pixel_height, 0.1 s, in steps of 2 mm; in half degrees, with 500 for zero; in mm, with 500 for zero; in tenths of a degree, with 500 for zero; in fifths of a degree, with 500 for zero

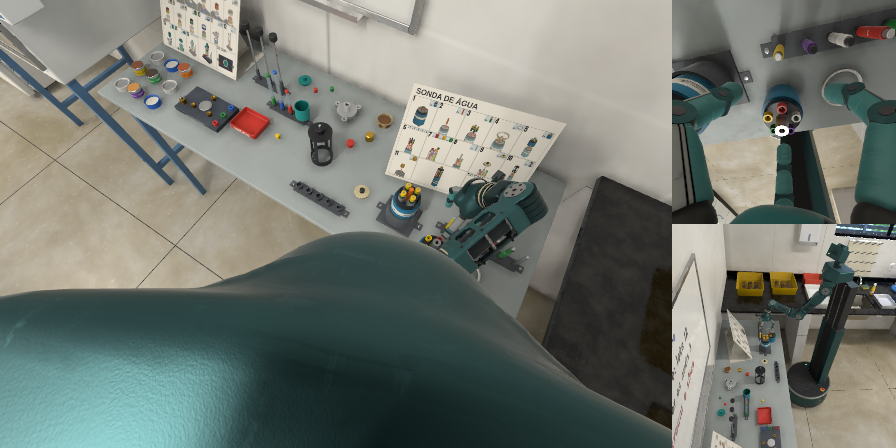R 330 714 317, -1 100 0, 28 0 -96, 91, tips 0 -54 153, 46 27 152, -46 27 153. Base. Head 15 67. Camera 1688, 0 92 40, 100 0 0

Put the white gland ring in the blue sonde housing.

R463232477500513500501t500500500i501500500m499500500 B500500500
